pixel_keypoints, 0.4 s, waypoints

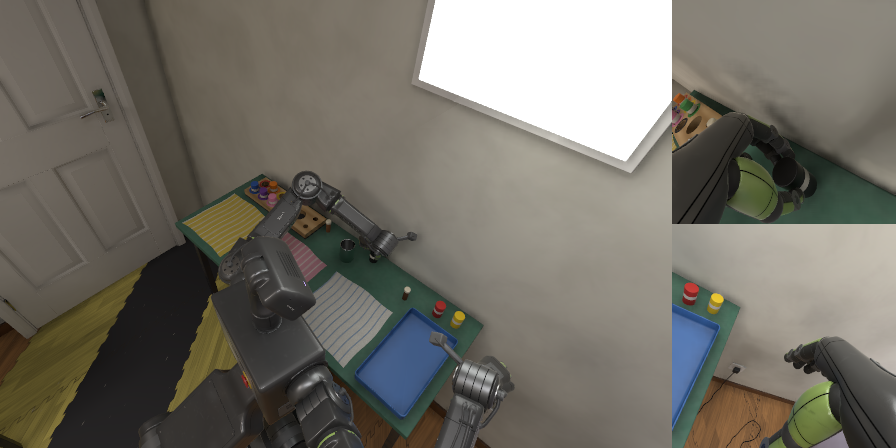R 307 359 816, -5 69 72, 83 -38 42, 96, tips 15 -12 123, 21 106 124, 4 106 125, -13 107 122, -28 104 102. L 140 101 1336, 2 63 77, 27 74 -61, 29, tips 15 -24 125, 24 -68 126, 6 -67 126, -9 -40 66, -21 -39 59. Base. Camera 1076, 5 -69 -72

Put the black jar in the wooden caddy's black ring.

R655705500618761500652717500 L539509500538545504536535496t501486497i499506499m500506498r499500498l500500498 B500500500
